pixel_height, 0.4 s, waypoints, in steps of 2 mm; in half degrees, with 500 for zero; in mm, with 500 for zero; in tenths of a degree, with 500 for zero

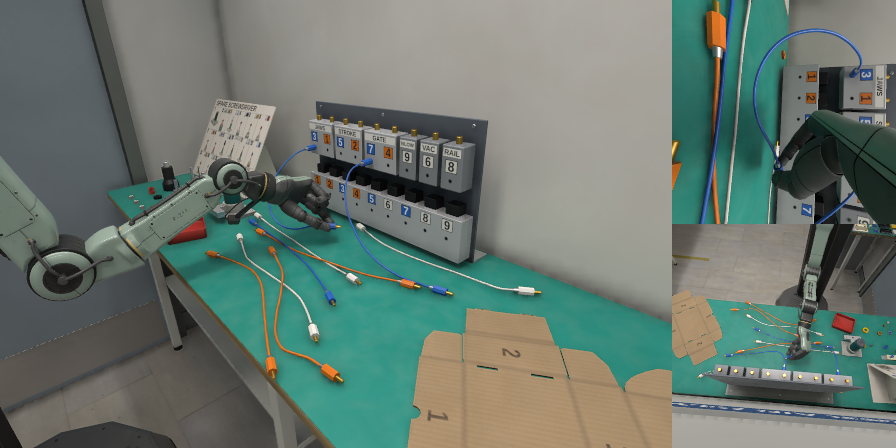R -43 392 884, 75 64 -18, 30 -8 95, 1, tips 19 41 148, 22 70 150, 8 53 82, -14 49 73. Base. Camera 1194, -2 41 91, 100 5 0

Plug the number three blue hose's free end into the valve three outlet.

R317207417498467500499t501512497i502489497m500500495r500502496 B500500500
